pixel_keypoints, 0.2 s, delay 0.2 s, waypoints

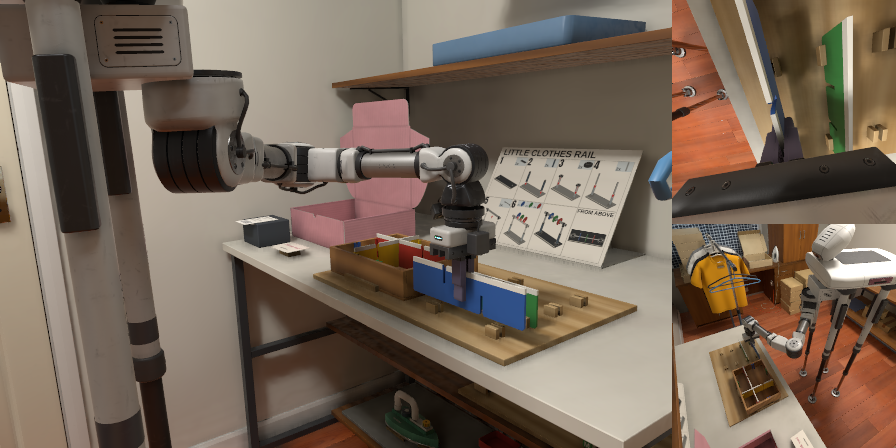R 221 120 907, 4 98 19, 85 -14 51, 3. Base. Camera 374, -5 -98 -20

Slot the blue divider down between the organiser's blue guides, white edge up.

R624438493620542496628540493 B500500500
